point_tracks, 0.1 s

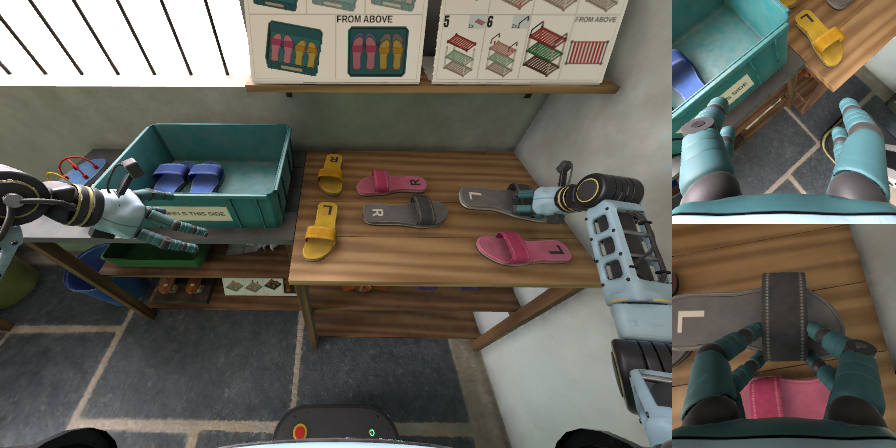R 516 -48 687, 8 4 100, 98 15 -8, 40, tips 18 -27 130, 19 29 131, -19 30 131, -19 -27 131. L -311 -6 503, 40 14 91, 73 55 -40, 112, tips 19 66 131, 19 -66 131, -19 -66 131, -19 66 131. Base. Head 0 50. Camera 597, 0 -64 -77
0: (561.5, 199.4, 0.568)
1: (514.2, 203.6, 0.690)
2: (537.2, 206.8, 0.685)
3: (0.018, -0.027, 0.130)
4: (0.019, 0.029, 0.131)
5: (-0.019, 0.030, 0.131)
6: (-0.019, -0.027, 0.131)
10: (103.6, 208.7, 0.394)
11: (194.8, 239.2, 0.476)
12: (162.5, 202.8, 0.529)
13: (0.019, 0.066, 0.131)
14: (0.019, -0.066, 0.131)
15: (-0.019, -0.066, 0.131)
16: (-0.019, 0.066, 0.131)
base: (0.000, 0.000, 0.000)
head: (0.001, 0.874)

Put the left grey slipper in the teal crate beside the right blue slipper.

0: (571.4, 197.6, 0.515)
1: (516.0, 201.4, 0.634)
2: (533.2, 202.0, 0.636)
3: (0.018, -0.016, 0.127)
4: (0.019, 0.012, 0.126)
5: (-0.019, 0.013, 0.126)
6: (-0.019, -0.011, 0.125)
10: (103.4, 208.8, 0.393)
11: (194.6, 239.3, 0.476)
12: (162.3, 202.8, 0.529)
head: (0.002, 0.874)
